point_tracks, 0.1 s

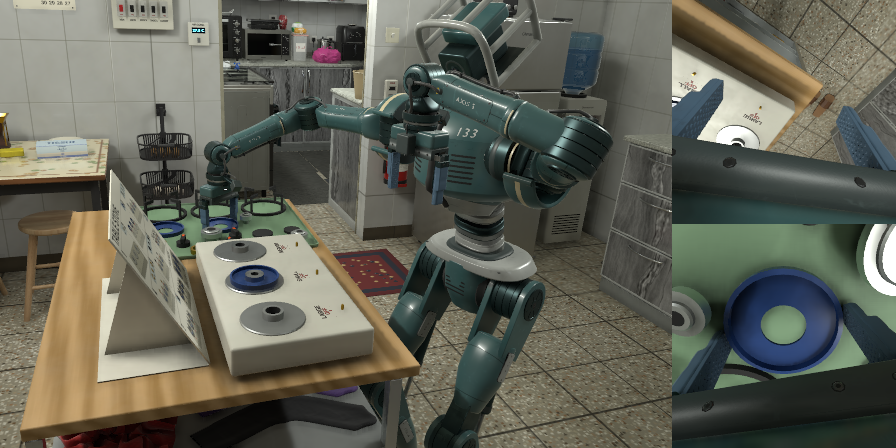R -337 -3 1725, -3 94 35, -52 28 -81, 108. L 153 -67 1152, -4 94 35, 62 30 -73, 110. Base. Camera 632, 4 -94 -35
0: (217.7, 182.5, 1.683)
1: (233.6, 216.0, 1.777)
2: (203.9, 228.5, 1.673)
10: (419.0, 127.7, 1.110)
11: (438.2, 197.9, 1.105)
12: (390.4, 180.5, 1.200)
base: (0.000, 0.000, 0.000)

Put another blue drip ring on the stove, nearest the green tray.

0: (217.7, 182.9, 1.684)
1: (231.9, 216.9, 1.772)
2: (205.5, 228.0, 1.680)
10: (418.9, 127.7, 1.110)
11: (438.1, 197.8, 1.105)
12: (390.3, 180.5, 1.200)
